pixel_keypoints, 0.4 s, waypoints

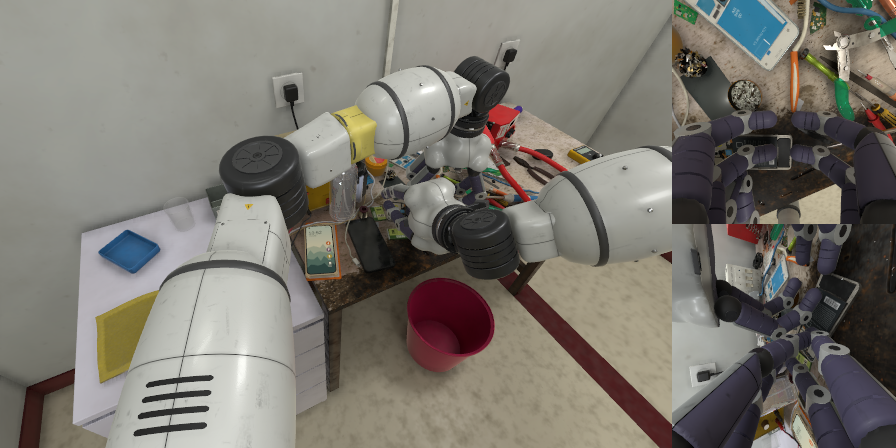R 165 -64 833, -21 -28 94, 22 92 33, 0, tips 30 35 226, 29 50 253, -29 15 248, -29 -15 248. L 285 -63 919, 0 64 77, 100 8 -6, 20, tips 29 23 211, 29 -23 210, -29 -23 210, -29 23 210. Camera 1400, 1 -68 -73

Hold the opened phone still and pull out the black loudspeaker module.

R584483518562460515563471515t500526477i500486500r500500500 L611415503609466502591463503t500500500i500500500m500500500r500501500
